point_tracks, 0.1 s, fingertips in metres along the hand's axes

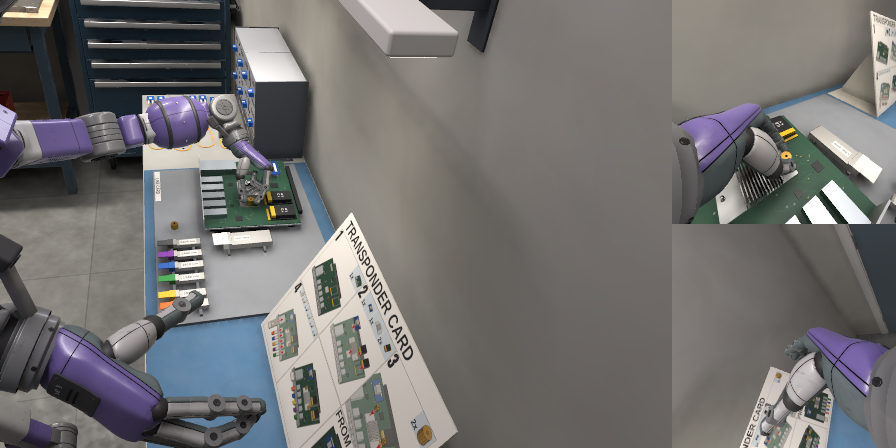R -105 118 484, 68 -13 72, 53 76 -37, 96, tips 15 -12 123, 21 106 124, 4 106 125, -13 107 122. L -202 -61 1284, -14 99 1, -99 -14 -1, 6, tips 18 -32 125, 16 -60 125, 7 -45 62, -10 -43 56. Base. Camera 815, 11 -78 -61
0: (83.4, 401.7, 0.398)
1: (191.1, 301.1, 0.506)
2: (248.9, 410.3, 0.463)
3 thumb: (0.015, -0.012, 0.123)
4 index: (0.021, 0.106, 0.124)
5 middle: (0.004, 0.106, 0.125)
6 ring: (-0.013, 0.107, 0.122)
10: (257.7, 147.9, 1.282)
11: (245.4, 196.7, 1.284)
12: (256.0, 198.2, 1.284)
13 thumb: (0.018, -0.032, 0.125)
14 index: (0.016, -0.060, 0.125)
15 middle: (0.007, -0.045, 0.062)
16 ring: (-0.010, -0.043, 0.056)
base: (0.000, 0.000, 0.000)

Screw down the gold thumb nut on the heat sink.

0: (83.4, 401.3, 0.398)
1: (191.1, 300.9, 0.506)
2: (248.9, 410.0, 0.463)
10: (251.9, 147.4, 1.283)
11: (244.2, 197.2, 1.283)
12: (256.2, 197.6, 1.287)
13 thumb: (0.017, -0.029, 0.124)
14 index: (0.016, -0.062, 0.124)
16 ring: (-0.010, -0.042, 0.056)
